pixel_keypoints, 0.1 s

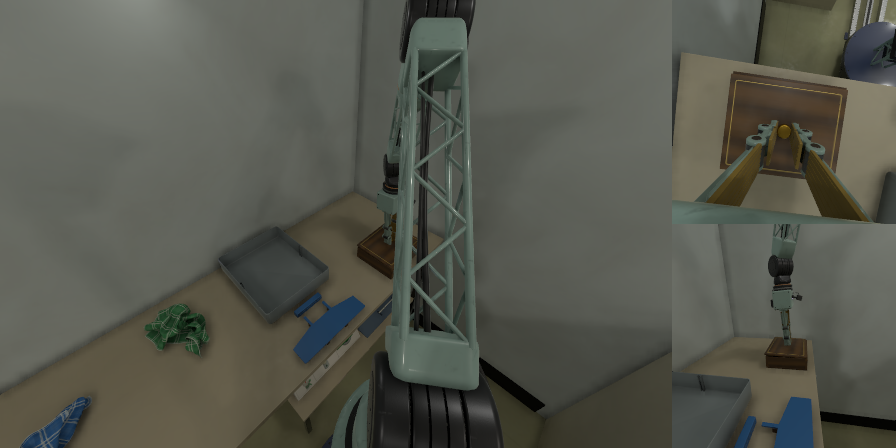R 239 58 1142, 6 80 59, -70 46 -55, 24. Base. Camera 1662, 0 -76 -64

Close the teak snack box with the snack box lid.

R555485501554516495552520507 B500500500
